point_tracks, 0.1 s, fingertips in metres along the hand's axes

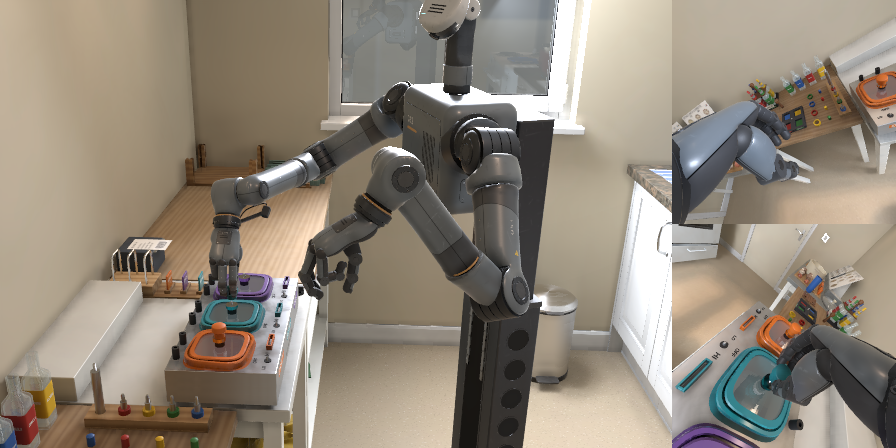R -243 147 1651, -1 93 36, -5 36 -93, 22, tips 17 29 123, 25 68 125, 6 67 124, -14 43 56. L -6 104 1184, -1 93 37, 96 -9 25, 36, tips 17 -20 124, 26 -73 124, 6 -73 124, -13 -40 67. Base. Camera 1767, 1 -93 -36
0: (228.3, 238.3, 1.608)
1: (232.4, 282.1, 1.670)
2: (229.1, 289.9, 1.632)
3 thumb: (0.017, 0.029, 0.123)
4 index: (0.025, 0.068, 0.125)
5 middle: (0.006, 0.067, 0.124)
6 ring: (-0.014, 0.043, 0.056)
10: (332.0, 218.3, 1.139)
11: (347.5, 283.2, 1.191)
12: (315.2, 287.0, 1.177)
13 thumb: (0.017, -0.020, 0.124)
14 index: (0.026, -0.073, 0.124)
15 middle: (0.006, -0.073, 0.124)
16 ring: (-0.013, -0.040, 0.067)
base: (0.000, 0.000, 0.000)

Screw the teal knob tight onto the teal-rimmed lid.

0: (227.4, 239.9, 1.610)
1: (231.5, 285.2, 1.664)
2: (229.4, 290.1, 1.640)
3 thumb: (0.020, 0.052, 0.115)
4 index: (0.024, 0.055, 0.121)
5 middle: (0.006, 0.056, 0.120)
6 ring: (-0.013, 0.043, 0.056)
10: (332.0, 218.2, 1.139)
11: (347.6, 283.1, 1.191)
12: (315.1, 286.9, 1.177)
13 thumb: (0.016, -0.021, 0.124)
15 middle: (0.006, -0.074, 0.124)
